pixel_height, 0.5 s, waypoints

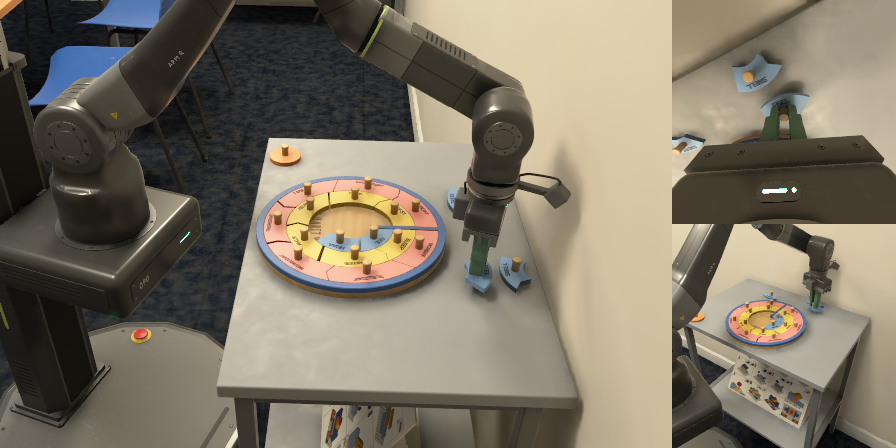R 219 643 800, 0 100 0, -34 0 -94, 12. Camera 681, 1 59 81, 100 -2 0

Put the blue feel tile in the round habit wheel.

R445224073500471500496
